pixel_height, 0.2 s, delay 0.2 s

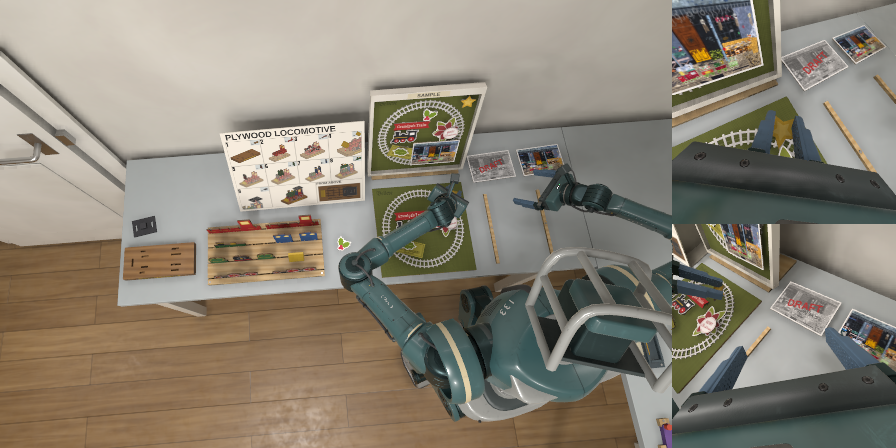R 588 1277 512, -55 71 44, 61 -2 79, 110. L 368 1318 515, 39 71 59, 83 1 -56, 25. Base. Camera 1398, -1 96 29, 100 1 0

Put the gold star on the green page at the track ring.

R527186121 L452190080500500500495 B503465522
